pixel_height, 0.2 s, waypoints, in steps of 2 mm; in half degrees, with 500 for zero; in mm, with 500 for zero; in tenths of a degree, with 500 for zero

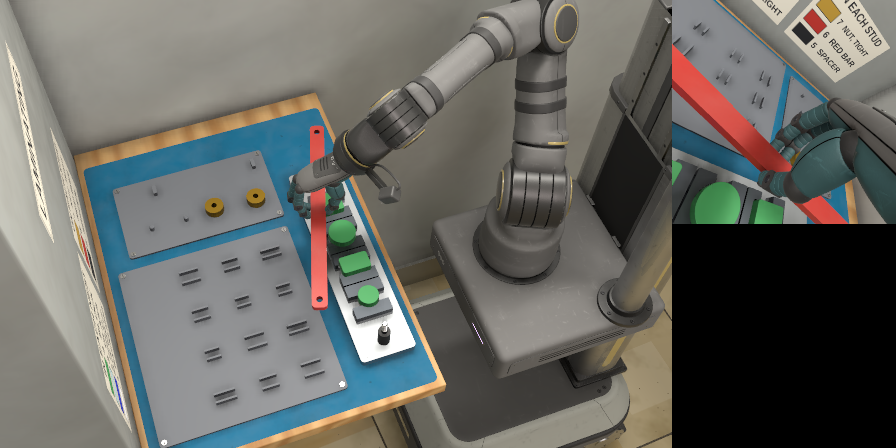R -30 1065 734, -1 100 1, -100 -1 -3, 17, tips 13 23 104, 20 53 105, 6 53 105. Base. Camera 1980, 0 83 55, 100 0 0

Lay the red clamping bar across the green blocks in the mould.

R332217457499475499485t501516495i499492497m499492496 B500500500
